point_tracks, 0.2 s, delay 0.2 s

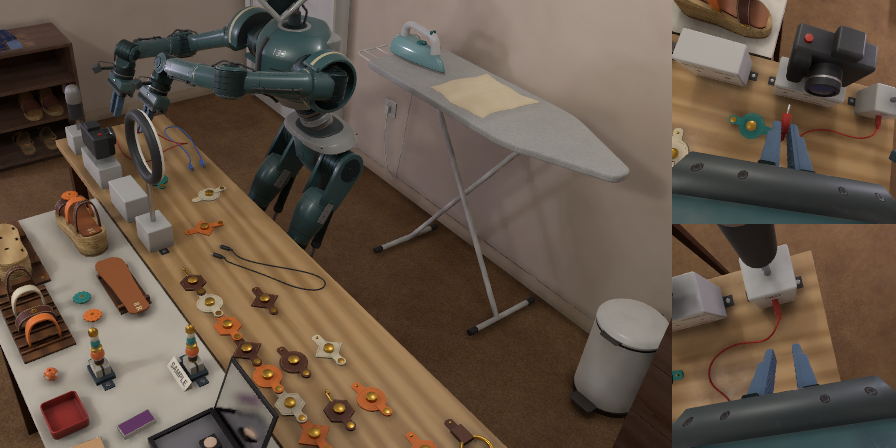R -733 -376 2334, -32 85 41, -56 -52 64, 23. L -592 -294 2147, -43 86 28, -59 -50 63, 10. Base. Camera 1211, 5 -81 -59
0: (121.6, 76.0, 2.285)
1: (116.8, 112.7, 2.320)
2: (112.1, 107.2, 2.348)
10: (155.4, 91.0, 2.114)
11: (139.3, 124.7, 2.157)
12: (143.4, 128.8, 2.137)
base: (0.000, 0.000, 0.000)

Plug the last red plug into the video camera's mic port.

0: (138.9, 65.2, 2.299)
1: (133.9, 101.8, 2.334)
2: (129.0, 96.5, 2.362)
10: (154.2, 91.5, 2.116)
11: (137.7, 125.3, 2.155)
12: (140.4, 128.1, 2.142)
